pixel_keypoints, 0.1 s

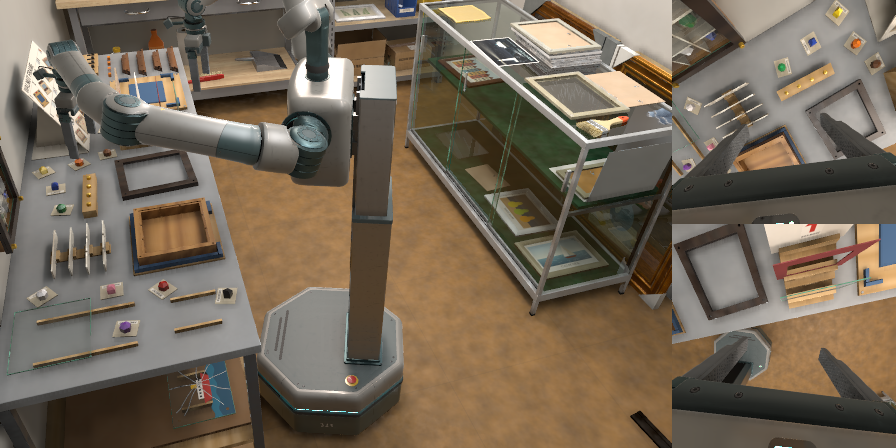R -461 -498 2094, -2 78 63, 5 -62 78, 128. L -722 -235 1744, -7 78 62, 3 -62 78, 128. Base. Camera 1190, 2 -78 -63

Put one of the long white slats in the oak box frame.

R361232500361297500370269500 L249327489257363488243404488 B500500500
